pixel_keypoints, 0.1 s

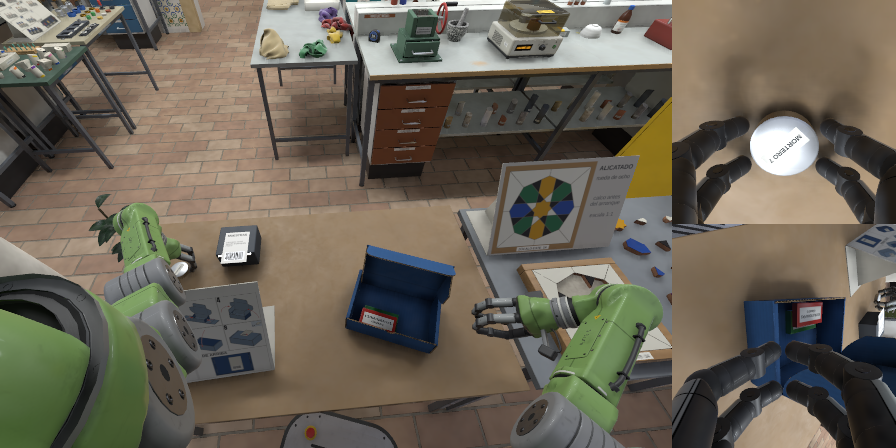R 336 227 681, -71 31 63, -66 -60 -44, 3, tips 18 -9 147, 18 9 146, -18 9 146, -18 -10 146. L -503 143 932, -1 59 80, -91 33 -26, 56, tips 18 36 147, 18 -36 147, -18 -36 147, -18 36 147. Base. Camera 839, 0 -62 -79

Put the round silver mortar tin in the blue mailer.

R700634500645647502639639498t500500500i500500500m500501500r500500500 L326536500335570503352560497t500488500i500512500m500512500r500488500 B500500500
